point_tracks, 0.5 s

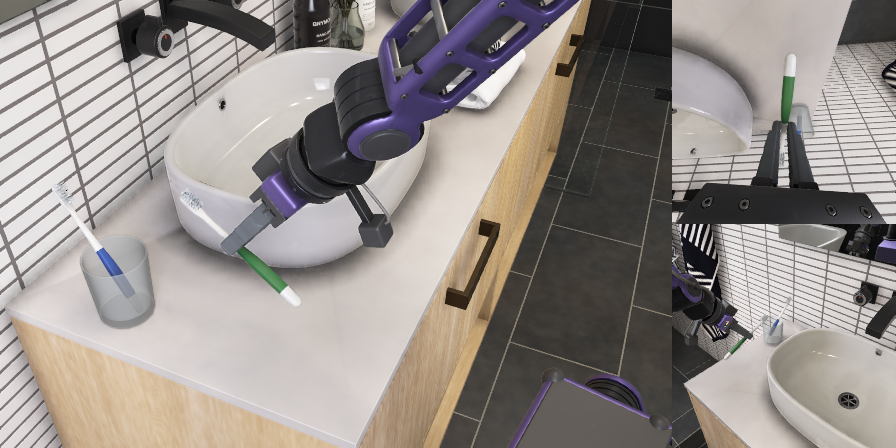R -103 16 745, -57 45 69, -53 45 -72, 9. Camera 602, 0 -79 -62
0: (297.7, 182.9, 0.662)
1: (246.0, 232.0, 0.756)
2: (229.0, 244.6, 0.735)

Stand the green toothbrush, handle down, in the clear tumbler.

0: (226.0, 145.3, 0.659)
1: (149.4, 172.6, 0.734)
2: (136.8, 180.5, 0.719)
